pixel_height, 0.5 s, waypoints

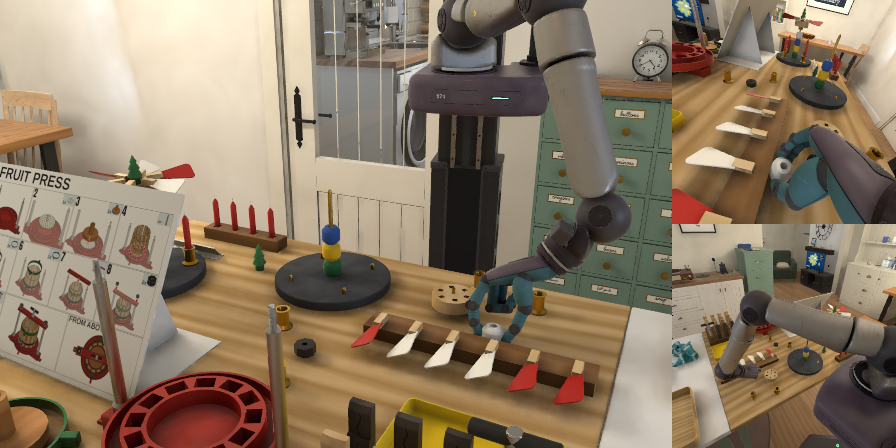R 231 515 838, -25 91 -34, -81 0 58, 27, tips 16 27 124, 23 69 125, 6 70 125, -10 40 64, -21 39 58. Base. Camera 537, -1 36 93, 100 3 0

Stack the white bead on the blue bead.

R473291079500500500485t501513497i499494499m500494498r500500495l500500496 B500499500
